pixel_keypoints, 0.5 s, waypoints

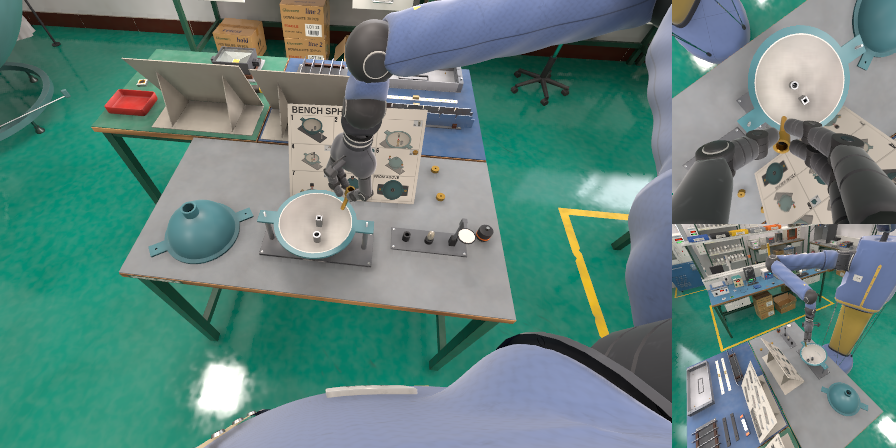R 26 -84 814, -9 47 88, -70 -66 28, 9, tips 0 -18 176, 15 9 176, -15 18 178. Head -13 55. Camera 870, 0 -57 -82

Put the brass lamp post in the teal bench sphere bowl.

R482425520487471520479467514t500505498i500500500m500491497 E501500
